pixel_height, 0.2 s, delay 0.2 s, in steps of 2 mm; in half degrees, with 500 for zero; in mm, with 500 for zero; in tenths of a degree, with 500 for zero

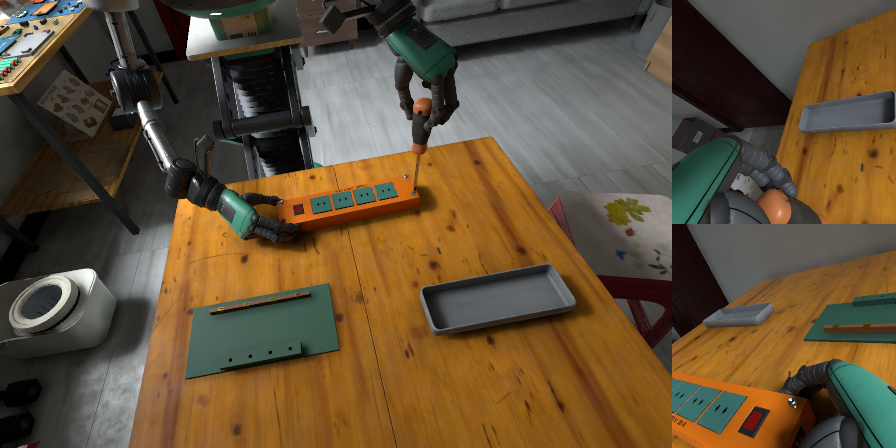R -159 533 476, 78 55 31, 37 0 -93, 68, tips 15 7 124, 23 90 125, 7 89 125, -10 43 56, -22 42 51. L 105 334 494, 4 100 3, -75 2 66, 24, tips 14 -27 124, 23 -65 125, 6 -68 126, -10 -43 56, -21 -38 54. Base. Camera 1237, -8 77 64, 99 10 0

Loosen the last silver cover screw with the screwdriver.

R286215352500500500485t502530496i499484500m500483497r500499500l501500500 L418114452500599502485t503473491i498512496m499515494r500500500l501500500 B500500500
